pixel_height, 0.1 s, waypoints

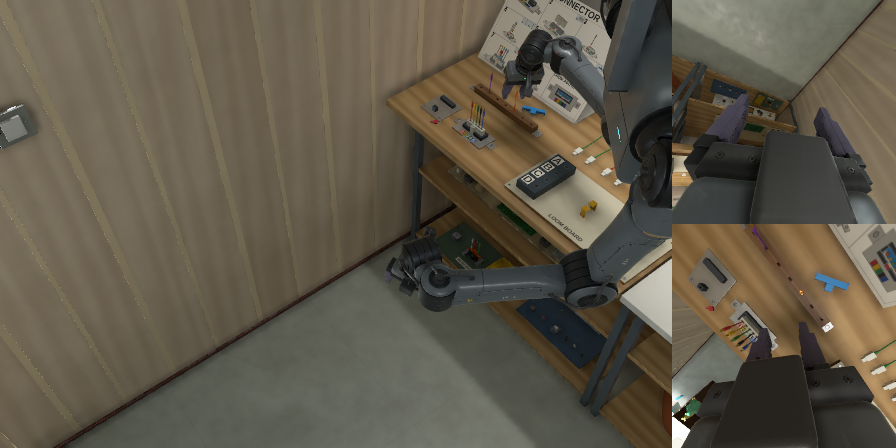R 430 1353 1599, -11 95 28, 99 9 8, 40. L 95 1360 946, -6 95 29, -84 -21 50, 94. Base. Camera 1496, -4 76 64, 100 6 0

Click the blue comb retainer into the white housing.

R518088143490521502526 L409286136 B500500500
